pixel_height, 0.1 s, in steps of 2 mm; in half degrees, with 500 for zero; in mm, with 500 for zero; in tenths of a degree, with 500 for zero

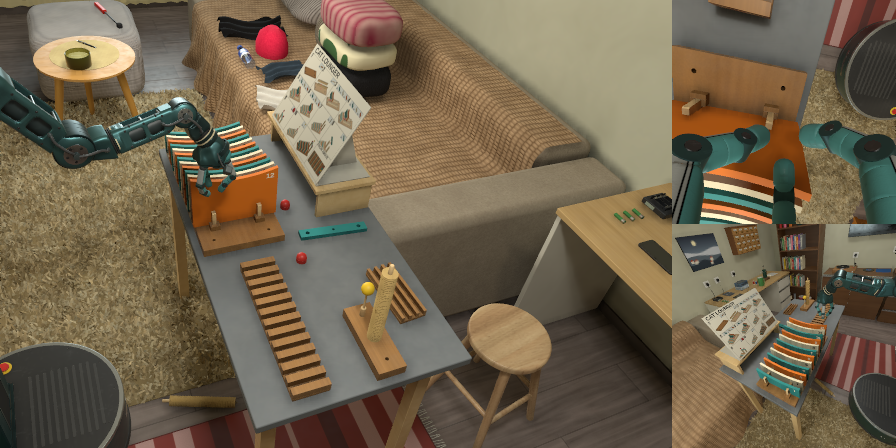R -223 1026 1266, -1 100 1, -100 -1 -8, 27, tips 0 -22 152, 20 12 152, -18 10 152. Base. Camera 2014, 8 66 75, 99 -11 0

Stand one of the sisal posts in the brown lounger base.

R211186495499553500502t500499501i500500501m497502501
